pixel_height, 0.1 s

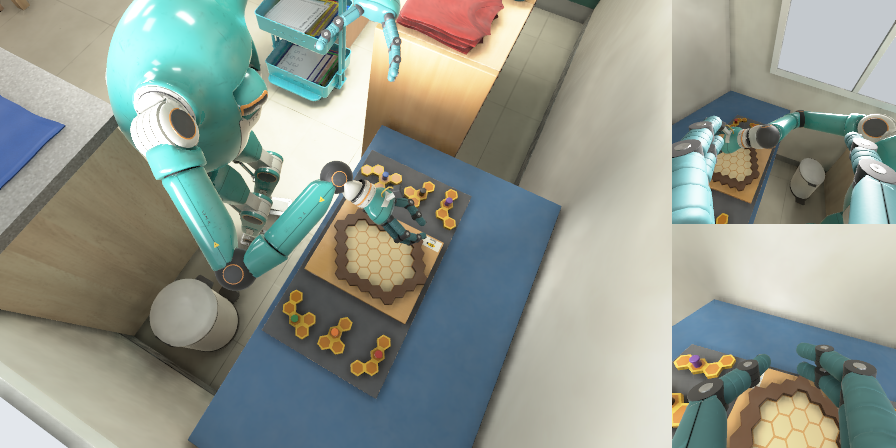R 193 839 323, 83 44 -34, -27 -22 -94, 27, tips 0 -23 145, 12 21 146, -12 21 146. L 41 557 566, -34 29 -89, -94 -19 29, 126, tips 0 75 145, 12 -74 147, -12 -74 147. Base. Camera 1017, 0 93 37, 100 0 0

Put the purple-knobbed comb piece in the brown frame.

R427222160500504505501t500500500i500501500m500501500 L357056460 B500500500
